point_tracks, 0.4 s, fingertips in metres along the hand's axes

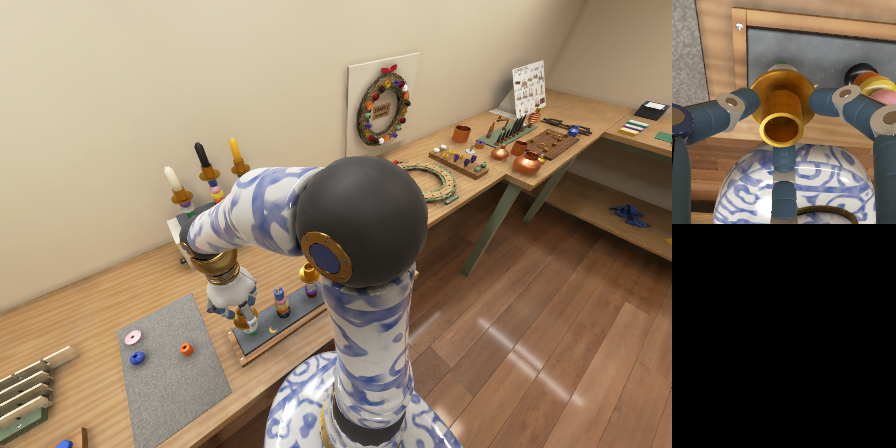R -212 201 598, 0 72 69, 98 -15 16, 40, tips 0 -28 147, 24 14 147, -25 14 147. Base. Camera 681, 0 -72 -69
0: (227.7, 280.8, 0.515)
1: (229.0, 313.4, 0.593)
2: (256.1, 308.0, 0.603)
3 thumb: (0.000, -0.028, 0.147)
4 index: (0.024, 0.014, 0.147)
5 middle: (-0.025, 0.014, 0.147)
base: (0.000, 0.000, 0.000)

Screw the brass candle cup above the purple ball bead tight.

0: (227.6, 281.1, 0.514)
1: (233.6, 322.0, 0.578)
2: (250.8, 299.9, 0.617)
3 thumb: (0.000, -0.028, 0.146)
5 middle: (-0.024, 0.015, 0.146)
